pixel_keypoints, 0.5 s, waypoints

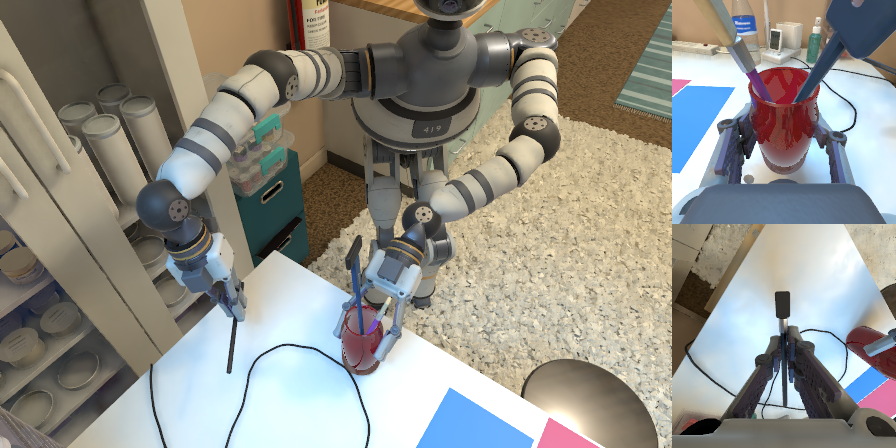R -172 138 744, 25 71 66, 97 -21 -14, 8. L 41 188 723, -48 84 -25, -85 -37 37, 65. Camera 734, -3 -68 -74

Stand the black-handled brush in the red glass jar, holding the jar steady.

R368537452415610438423611421 L556575500504654498544687503
